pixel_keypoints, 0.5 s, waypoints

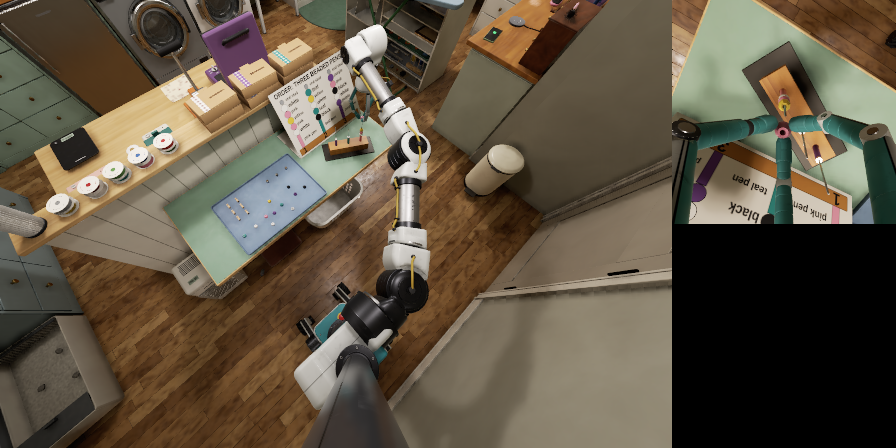R 112 -456 988, 0 35 93, -74 63 -24, 12, tips 0 -13 199, 10 6 199, -11 6 199. Base. Camera 952, 0 -36 -93

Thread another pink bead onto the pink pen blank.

R528318542527350536523354539t500503499i494497498m507497497 B500500500
